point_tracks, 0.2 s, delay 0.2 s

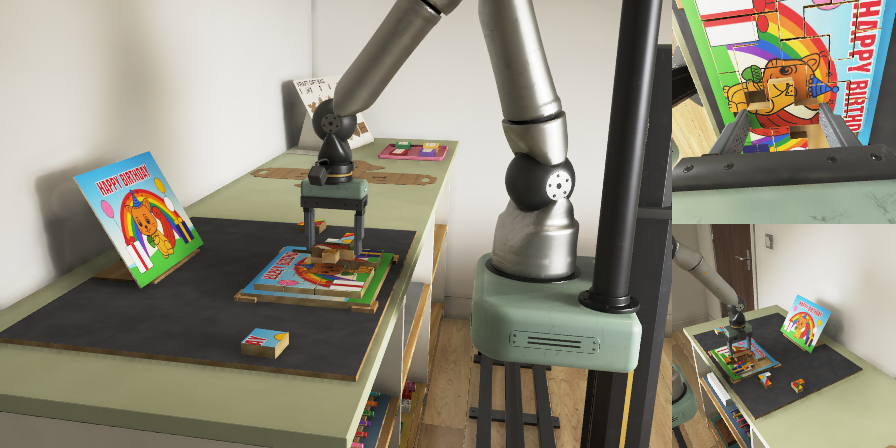R -4 39 1271, -1 97 26, -97 -7 23, 76. Camera 1242, 0 -96 -26
0: (333.3, 179.2, 1.239)
1: (359.3, 246.8, 1.260)
2: (307.2, 242.9, 1.281)

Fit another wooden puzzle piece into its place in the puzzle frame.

0: (354.5, 183.6, 1.251)
1: (377.3, 250.3, 1.273)
2: (330.1, 246.8, 1.291)
